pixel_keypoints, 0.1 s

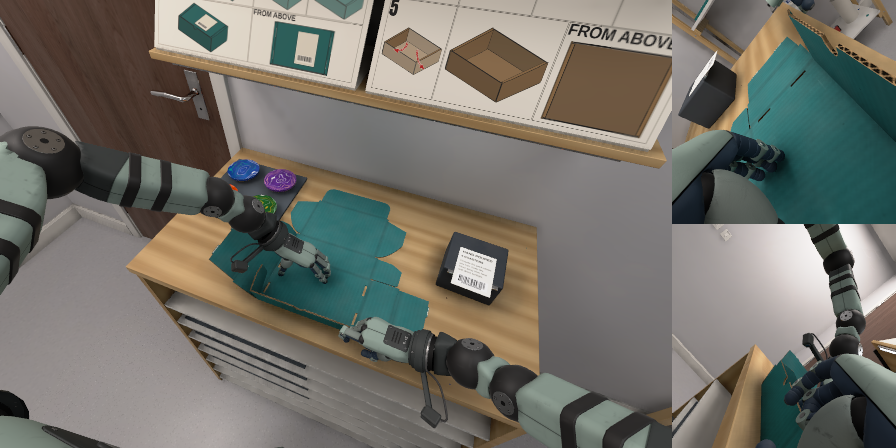R 31 221 601, -54 37 76, -75 -63 -22, 21, tips 13 16 93, 14 62 91, 5 37 59, -8 34 53. L -73 115 739, 1 64 77, -99 -11 10, 81, tips 12 11 103, 18 -89 104, 4 -89 105, -11 -90 102. Base. Camera 645, 2 -66 -75

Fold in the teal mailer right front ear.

R560668503527690505506666500t500493499i499509501m500500503r500500502 L462533514444576509487585513t501500500i500500500m499497501r500500500 B500500500
